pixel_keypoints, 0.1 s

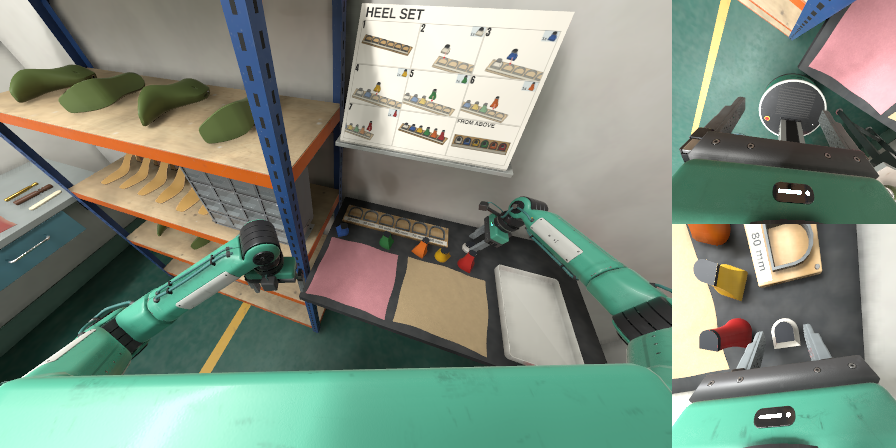R 516 69 838, -28 53 80, 37 -71 60, 56. L -153 172 609, 0 65 76, 100 -1 1, 110. Base. Camera 730, 0 -65 -76

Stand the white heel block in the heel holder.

R663505510635541509635518509 L433559500467592500419594500 B500500500
